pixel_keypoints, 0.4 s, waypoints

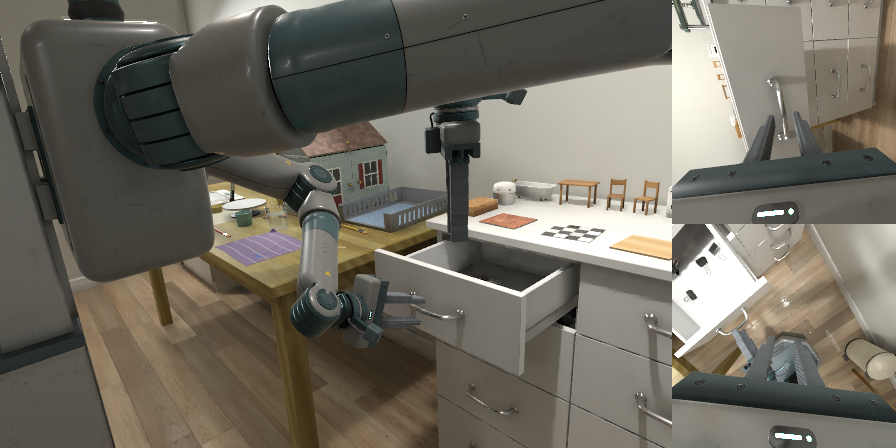R 190 8 658, 9 96 27, -14 28 -95, 35. L 166 180 880, 78 12 62, -20 98 6, 34. Base. Camera 484, -9 -96 -27

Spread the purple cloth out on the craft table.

R618391501617499500622514500 L505538509533598492543564517 B500500500
